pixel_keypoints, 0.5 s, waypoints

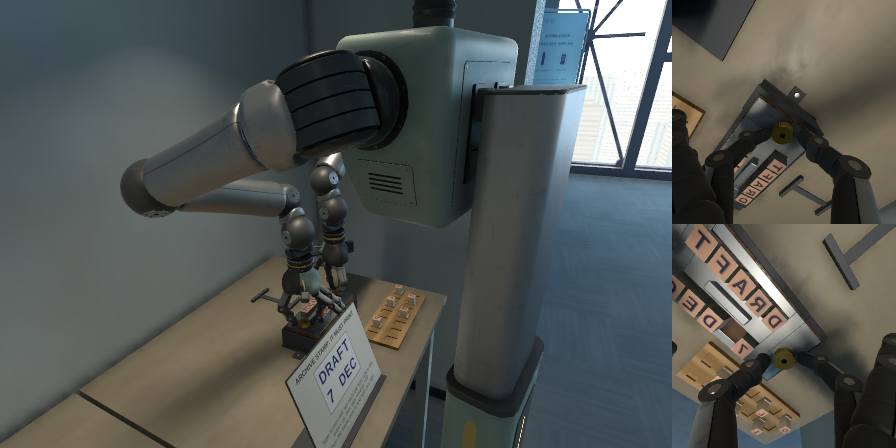R -2 180 1057, 3 93 37, -44 -32 84, 29, tips 0 -25 145, 23 103 129, 0 22 147, -23 102 129. L -80 236 921, 2 93 37, -99 6 -10, 29, tips 0 24 145, 23 -102 129, 0 -22 147, -23 -101 130. Base. Camera 1423, -3 -93 -37

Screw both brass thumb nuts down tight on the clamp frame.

R497536499501597503496588496t500506500i500500500m500495500r500500500 L465577500459642501476640498t500496500i500501500m500505500r500498498 B500500500
